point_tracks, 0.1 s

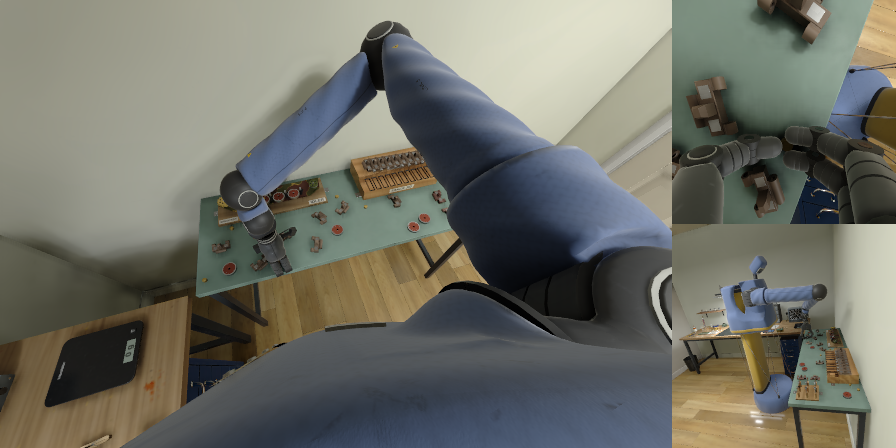R -196 131 789, 0 54 84, 47 74 -48, 1, tips 0 -14 158, 15 10 159, -15 10 159. Base. Head -16 57. Camera 1535, 0 -54 -84
0: (271.1, 244.7, 0.688)
1: (278.3, 257.7, 0.794)
2: (280.4, 262.7, 0.784)
3: (0.000, -0.014, 0.158)
4: (0.015, 0.010, 0.159)
5: (-0.015, 0.010, 0.159)
base: (0.000, 0.000, 0.000)
head: (-0.278, 0.995)

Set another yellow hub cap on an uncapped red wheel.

0: (270.8, 243.7, 0.683)
1: (278.1, 257.1, 0.789)
2: (280.1, 261.8, 0.779)
3: (0.000, -0.013, 0.157)
4: (0.015, 0.010, 0.160)
